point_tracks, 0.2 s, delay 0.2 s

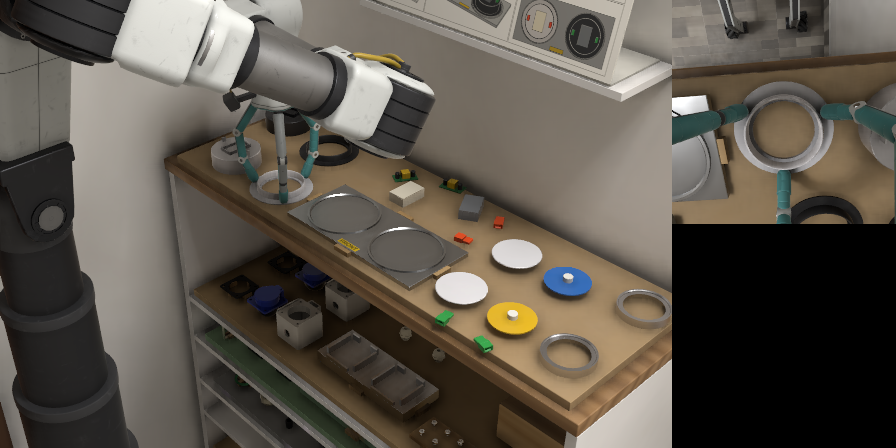R -90 -71 1568, 2 84 55, -13 -54 83, 82, tips 0 -48 200, 41 24 199, -41 23 199. Base. Camera 1688, -2 -84 -55
0: (276.1, 114.6, 1.502)
1: (282.7, 196.2, 1.526)
2: (277.6, 164.8, 1.611)
3: (0.000, -0.048, 0.200)
4: (0.041, 0.024, 0.199)
5: (-0.041, 0.023, 0.199)
base: (0.000, 0.000, 0.000)

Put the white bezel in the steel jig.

0: (276.2, 111.2, 1.498)
1: (282.3, 189.4, 1.531)
2: (278.3, 165.1, 1.597)
3: (0.000, -0.031, 0.198)
4: (0.021, 0.012, 0.196)
5: (-0.020, 0.011, 0.196)
